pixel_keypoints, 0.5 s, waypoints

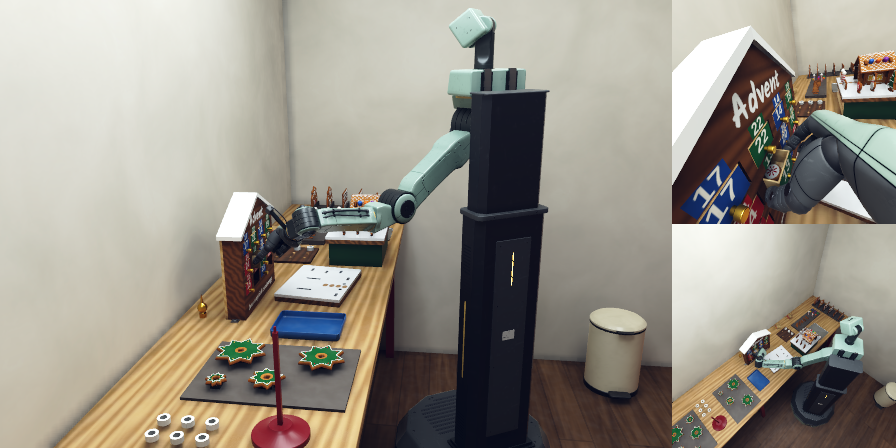R -234 99 1835, -68 66 30, 17 -26 95, 38, tips 20 17 149, 20 94 150, 8 54 75, -13 52 68. Base. Camera 1611, -2 -96 -28

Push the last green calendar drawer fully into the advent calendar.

R452508500423551497430540502t500496500i500504500m500499512r500497511 B500500500
